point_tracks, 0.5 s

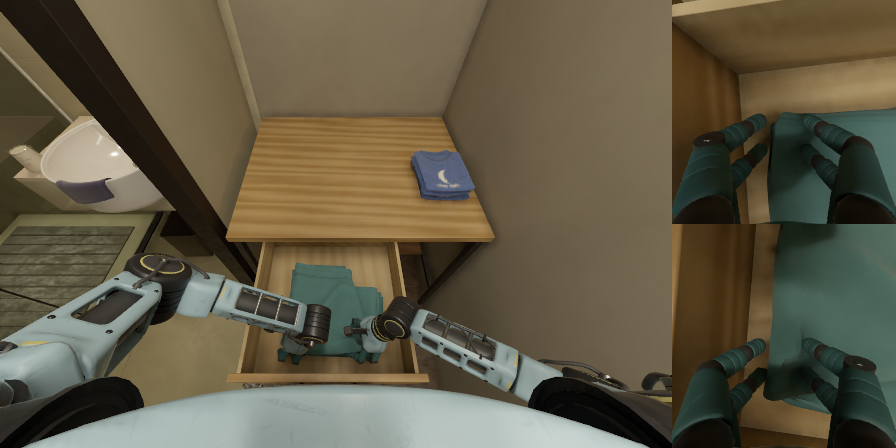R 63 339 680, -35 62 71, -9 -77 63, 37, tips 18 -26 131, 19 26 131, -19 26 131, -19 -27 131. L -133 336 683, -40 54 74, 10 -78 62, 36, tips 18 26 131, 19 -26 131, -19 -27 131, -19 27 131. Base. Head 0 55. Camera 827, 0 -57 -82
0: (377.5, 330.0, 0.595)
1: (358.8, 353.9, 0.662)
2: (355.9, 332.1, 0.698)
3: (0.018, -0.026, 0.131)
4: (0.019, 0.026, 0.131)
5: (-0.019, 0.026, 0.131)
6: (-0.019, -0.027, 0.131)
10: (300.4, 332.5, 0.594)
11: (290.3, 330.8, 0.700)
12: (286.0, 352.0, 0.665)
13: (0.018, 0.026, 0.131)
14: (0.019, -0.026, 0.131)
15: (-0.019, -0.027, 0.131)
16: (-0.019, 0.027, 0.131)
base: (0.000, 0.000, 0.000)
head: (0.000, 0.960)

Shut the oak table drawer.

0: (376.9, 327.2, 0.585)
1: (359.2, 354.3, 0.647)
2: (356.0, 332.4, 0.685)
3: (0.018, -0.027, 0.131)
5: (-0.019, 0.027, 0.131)
10: (299.0, 329.3, 0.584)
11: (289.4, 330.8, 0.688)
12: (284.7, 352.1, 0.651)
16: (-0.019, 0.027, 0.130)
